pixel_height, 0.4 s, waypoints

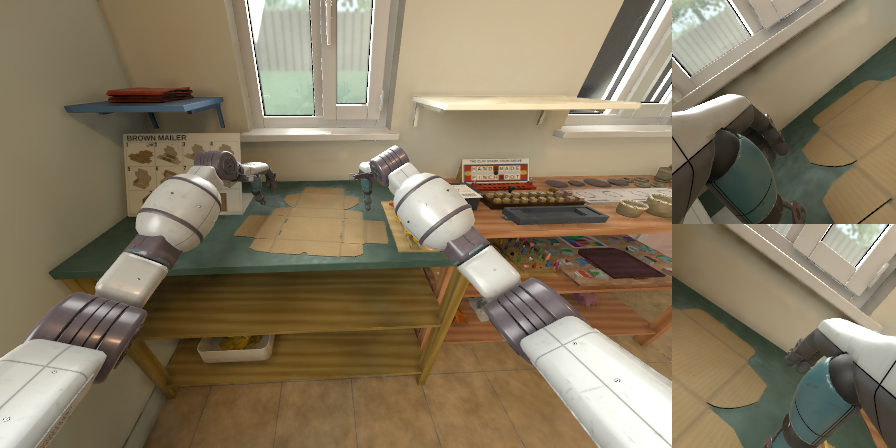R 108 368 800, -2 93 37, -8 -37 93, 115, tips 21 -10 153, 30 126 155, 6 126 154. L -262 374 809, 10 93 36, -24 37 -90, 64, tips 22 -16 153, 30 -100 154, 6 -101 155. Base. Head -3 33. Camera 444, 0 54 84, 100 0 0

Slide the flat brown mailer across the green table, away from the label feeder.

R364196054500500500501t500500500i500500500m500500500 L268197046501500500500t500500500m500499500 B500500500 E500501
